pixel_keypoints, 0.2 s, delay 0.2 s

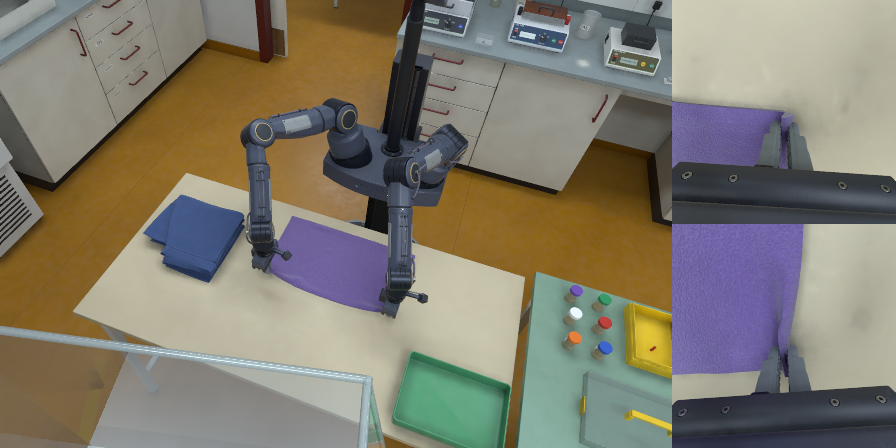R -242 158 1661, -3 60 80, -34 75 -57, 8. L 182 295 1574, -3 59 80, -35 75 -56, 7. Base. Camera 1410, 5 -63 -77

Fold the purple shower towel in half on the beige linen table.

R429536503434559503431569503 L557603504552636501555621505 B500500500
